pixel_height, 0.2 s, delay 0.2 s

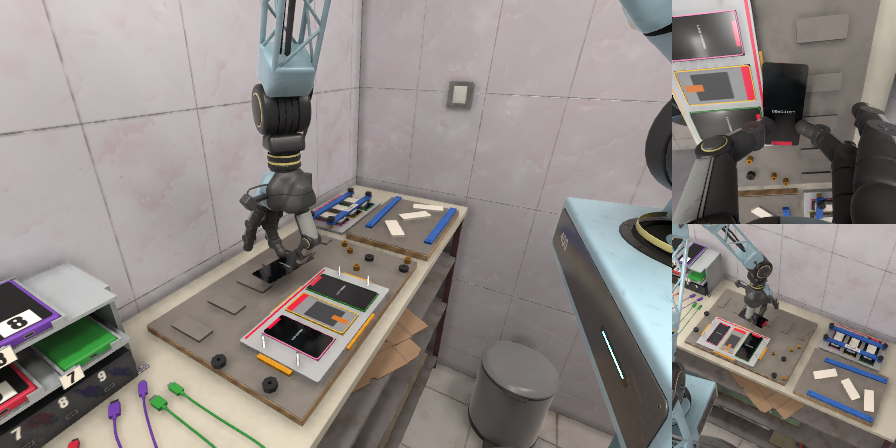R -91 354 603, 0 100 -1, -78 1 63, 28, tips 0 -25 175, 30 97 176, 0 27 178, -30 97 176. Camera 447, 0 43 90, 100 -1 0

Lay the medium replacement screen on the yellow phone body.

R294260093499409501486t500512496i500500500m500480493r500500500
